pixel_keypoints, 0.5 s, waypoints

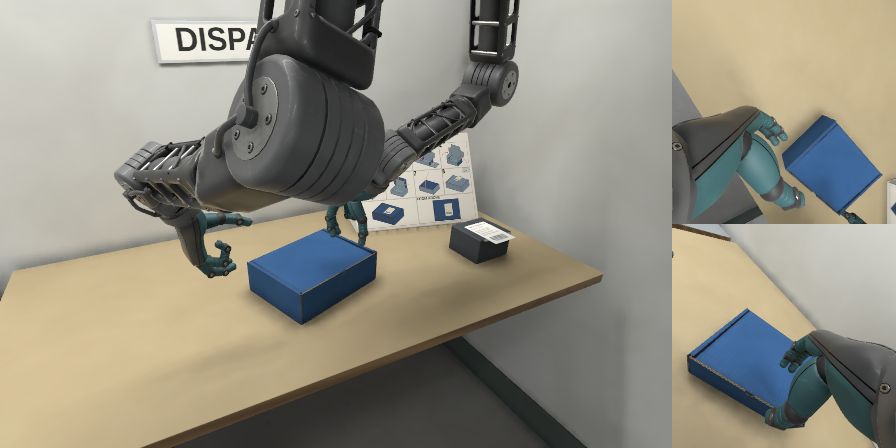R 27 25 904, 4 92 40, -72 -25 65, 63, tips 15 8 124, 23 86 125, 6 86 125, -10 40 66. L -187 36 758, 67 11 73, 42 -88 -24, 76, tips 15 -1 124, 24 -92 126, 7 -92 125, -10 -40 66. Base. Camera 577, 0 -90 -43

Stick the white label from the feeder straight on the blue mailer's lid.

R509439500524522503499509498t500500500i500500500m500500500r500500500 L339519500408496501392558499t500500500i500500500m500500501r500500500 B503506444
